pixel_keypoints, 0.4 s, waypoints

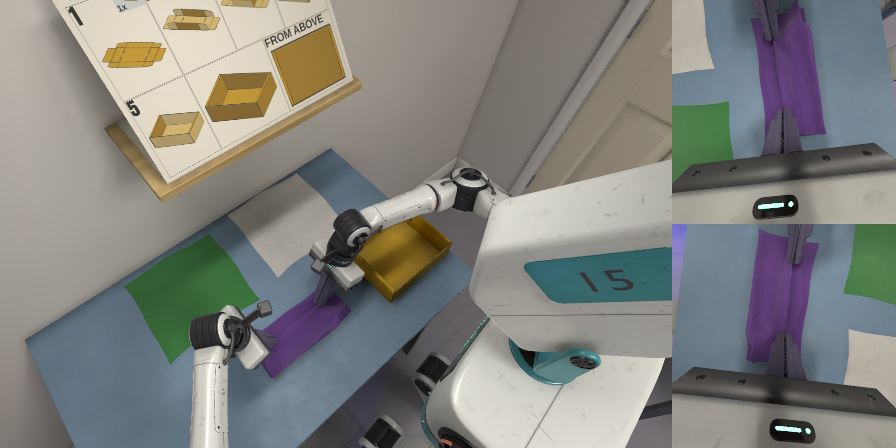R -38 188 1001, -27 70 66, -65 -64 41, 2. L -156 273 942, 24 33 92, 65 65 -40, 2. Base. Camera 969, 2 -54 -84

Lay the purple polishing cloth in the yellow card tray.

R495561488488618483476597495 L408662487437681483425656495 B499500500
